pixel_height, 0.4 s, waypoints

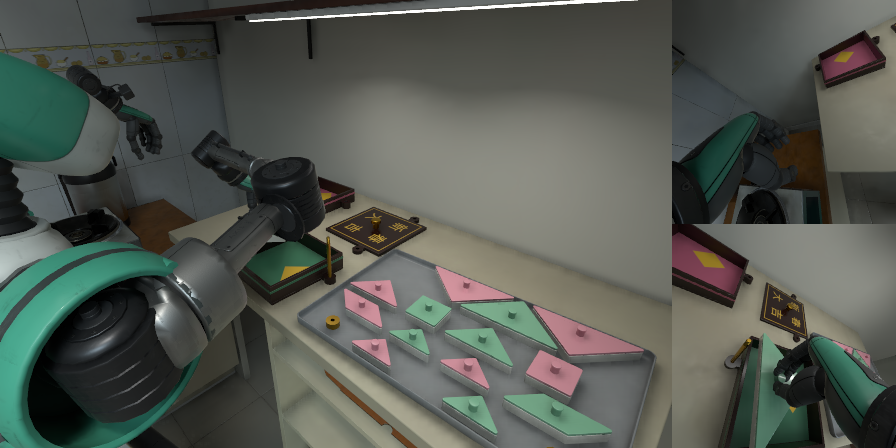R -178 418 845, 0 100 -1, 93 0 37, 5, tips 15 35 124, 24 55 126, 6 55 125, -10 42 58, -22 41 52. L -513 286 1013, 1 100 0, -39 1 -92, 35, tips 15 -22 124, 21 -72 126, 4 -72 125, -12 -73 122, -27 -75 109. Base. Camera 529, -1 46 89, 100 3 0

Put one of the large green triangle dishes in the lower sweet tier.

R267224097501502500495t501507498i499496498m500498499r500500500l501500500 L147151244500500500501t500501500i500500500m500499500r500500500l500500500 B500500500
